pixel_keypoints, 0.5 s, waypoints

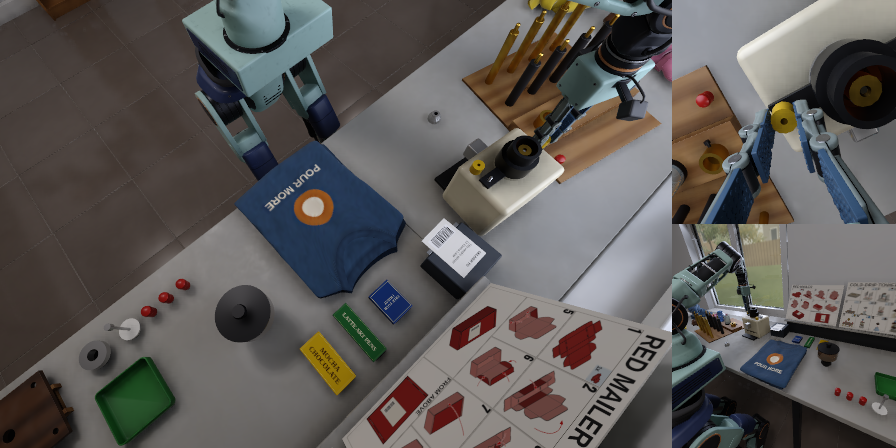R 422 -177 652, 4 36 93, -93 35 -10, 22. Base. Camera 759, -4 -36 -93

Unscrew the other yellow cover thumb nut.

R751299494713358498707374491 B500500500
